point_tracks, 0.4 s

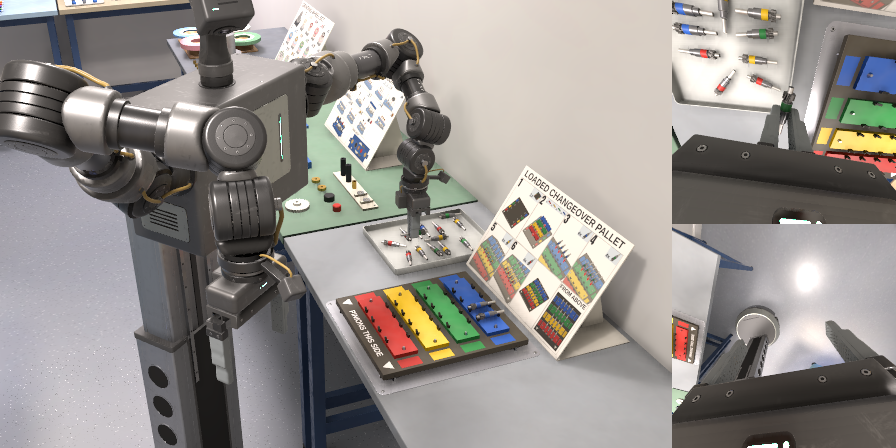R -109 163 1031, 1 87 49, -52 42 -74, 110. L 196 18 1984, 2 87 49, 22 48 -85, 13. Base. Camera 1107, -1 -87 -49
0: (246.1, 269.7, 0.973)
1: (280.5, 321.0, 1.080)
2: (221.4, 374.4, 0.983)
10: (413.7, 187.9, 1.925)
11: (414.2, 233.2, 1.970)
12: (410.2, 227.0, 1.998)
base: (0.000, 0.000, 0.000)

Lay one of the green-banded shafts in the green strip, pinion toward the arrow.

0: (246.6, 269.8, 0.973)
1: (280.9, 321.0, 1.080)
2: (221.9, 374.5, 0.983)
10: (405.1, 200.4, 1.863)
11: (400.5, 245.9, 1.913)
12: (406.5, 241.4, 1.932)
